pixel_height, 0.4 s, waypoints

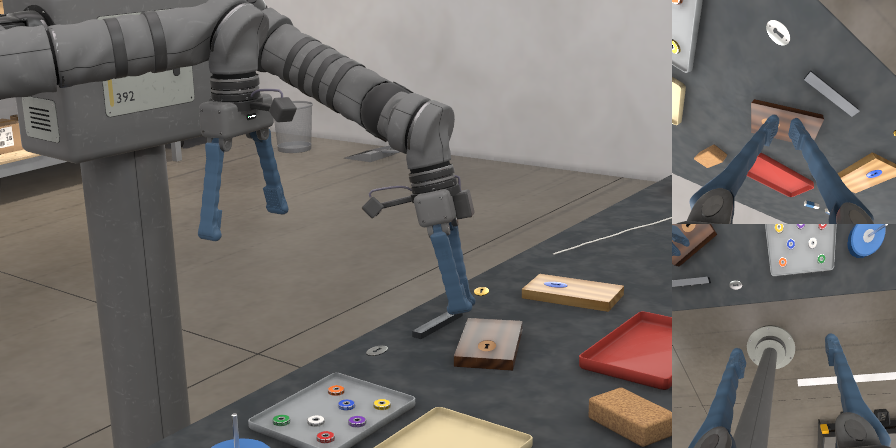R -139 379 1325, 0 100 0, -58 0 -81, 124. L 152 523 1357, 19 97 -18, 26 13 96, 17. Camera 591, -1 28 96, 100 4 0

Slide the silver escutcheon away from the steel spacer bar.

R244217212 L411303068503427522500
